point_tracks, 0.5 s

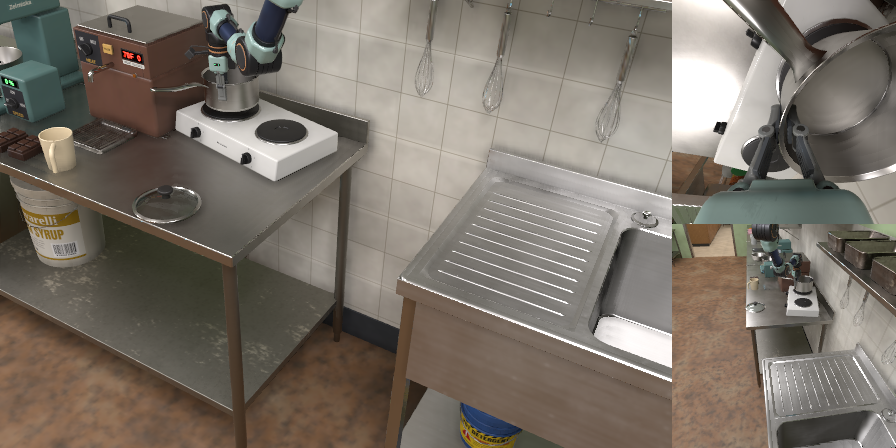R -339 -390 1972, -3 81 59, 15 -58 80, 5. Base. Camera 932, 4 -82 -56
0: (219.4, 55.5, 1.901)
1: (221.2, 95.4, 1.962)
2: (223.6, 91.9, 1.982)
base: (0.000, 0.000, 0.000)

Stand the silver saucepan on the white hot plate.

0: (219.1, 61.1, 1.910)
1: (221.1, 100.0, 1.975)
2: (223.0, 97.0, 1.991)
